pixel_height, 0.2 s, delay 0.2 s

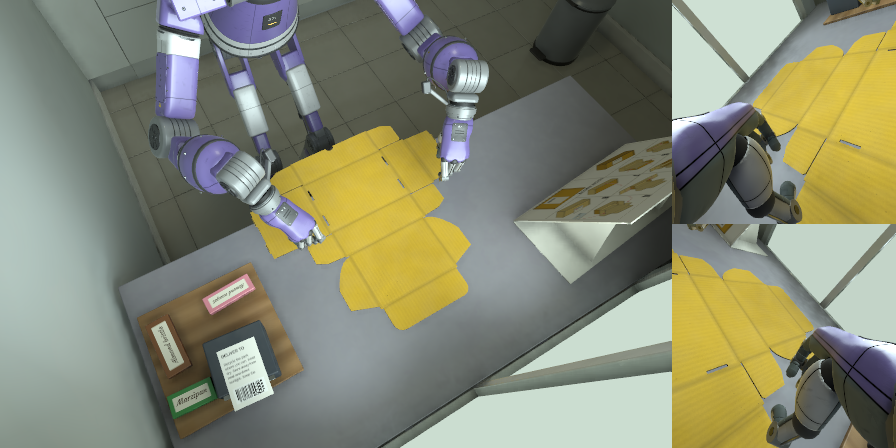R -56 872 370, 3 100 0, 87 -3 -50, 22, tips 16 20 110, 17 71 107, 6 43 73, -10 40 65. L 276 873 555, -2 100 -2, 4 3 100, 26, tips 16 -18 107, 16 -75 108, 6 -44 74, -10 -40 65. Base. Camera 935, 2 91 42, 100 -3 0

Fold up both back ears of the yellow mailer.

R305241059498473496503t500499496i499505501m500500501r500500500 L440174057495526501501t501500499i500499500m500500501r500500500 B500500500
